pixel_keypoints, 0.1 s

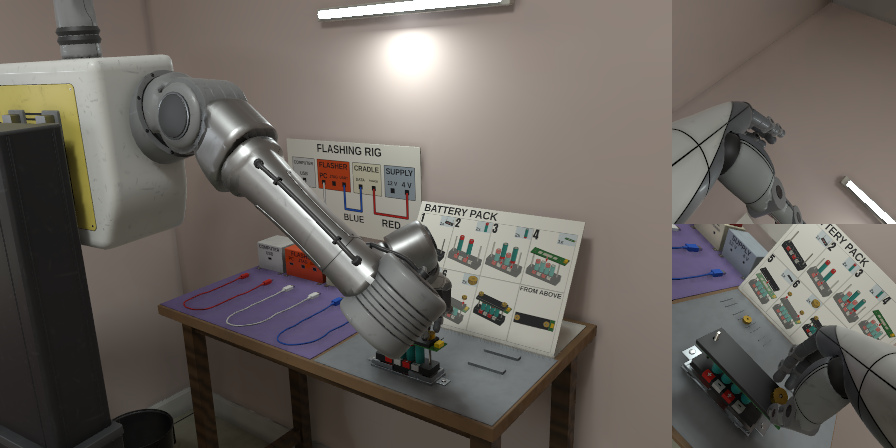R 184 209 1270, 7 97 25, 46 -25 85, 27, tips 15 30 134, 26 72 136, 6 73 135, -10 43 71. L -427 -362 1581, 91 -31 28, 41 56 -72, 104, tips 9 10 133, 25 -112 135, 7 -113 135, -11 -113 131. Base. Camera 662, -6 -96 -27

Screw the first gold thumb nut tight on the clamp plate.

R590570499592662496589646504t500499500i500500500m500501500r500500500 L280300500 B500500500
